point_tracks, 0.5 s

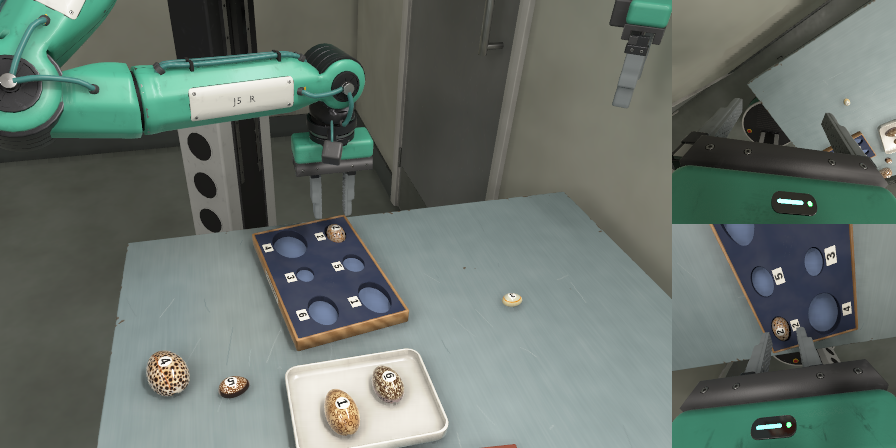R -6 -25 877, 0 82 58, -98 11 -15, 34. L 414 -199 809, 0 82 58, -50 50 -71, 110. Camera 1412, 0 -82 -58
0: (330.8, 135.7, 0.808)
1: (348.7, 204.6, 0.881)
2: (313.8, 208.4, 0.873)
10: (655.3, -6.7, 0.740)
11: (621.2, 98.3, 0.763)
12: (634.0, 68.1, 0.855)

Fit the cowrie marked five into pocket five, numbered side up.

0: (306.1, 156.3, 0.740)
1: (328.4, 233.5, 0.805)
2: (288.7, 229.0, 0.813)
10: (655.3, -6.7, 0.740)
11: (621.3, 98.3, 0.763)
12: (634.1, 68.1, 0.855)
